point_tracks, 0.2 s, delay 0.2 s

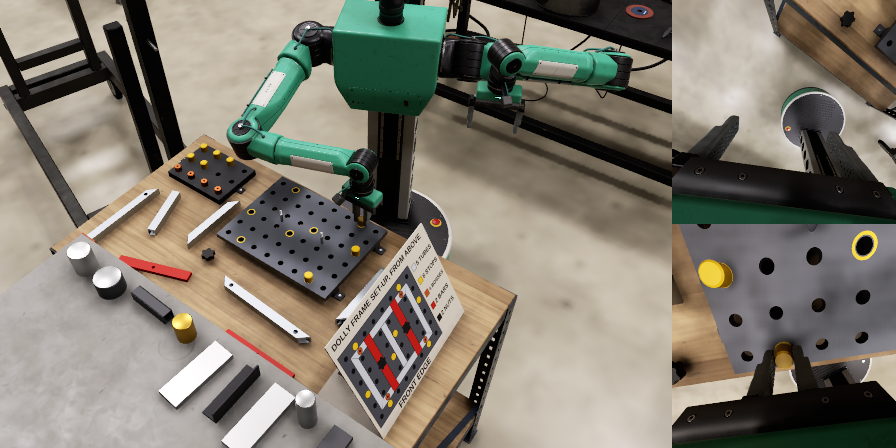R 75 -14 1845, 2 68 73, -80 -42 42, 23. L 419 -265 1698, 2 68 73, -97 -15 17, 110. Base. Camera 1411, -3 -68 -74
0: (361.1, 188.4, 1.758)
1: (366.8, 221.4, 1.836)
2: (354.8, 215.2, 1.854)
10: (499.0, 86.7, 1.610)
11: (467.0, 121.2, 1.708)
12: (516.3, 127.1, 1.687)
base: (0.000, 0.000, 0.000)

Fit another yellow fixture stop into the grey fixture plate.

0: (361.0, 189.4, 1.762)
1: (363.6, 220.6, 1.845)
2: (358.0, 217.8, 1.854)
10: (498.9, 86.6, 1.610)
11: (466.9, 121.2, 1.708)
12: (516.2, 127.1, 1.687)
